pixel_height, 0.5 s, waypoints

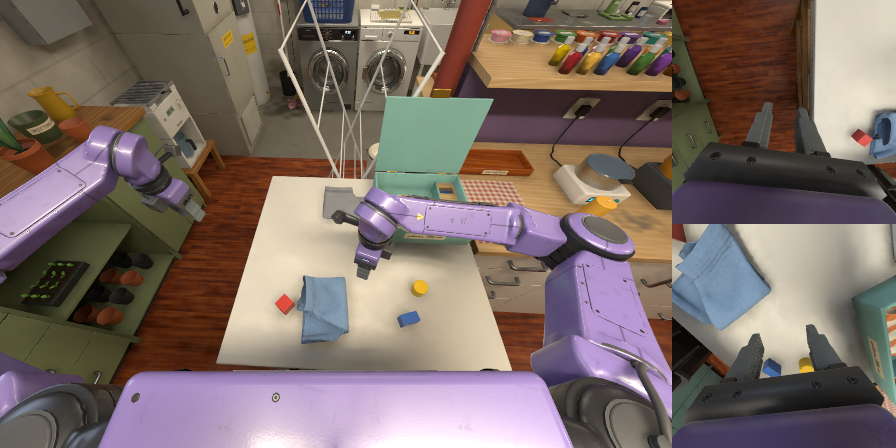R 79 523 247, 0 100 1, 38 -1 92, 60. L -373 460 357, 4 99 13, 95 1 -31, 33. Base. Head 0 55. Camera 651, 0 82 57, 100 0 0

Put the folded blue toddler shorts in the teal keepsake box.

R341297067500451500505 L191212192 B500500500 E501500
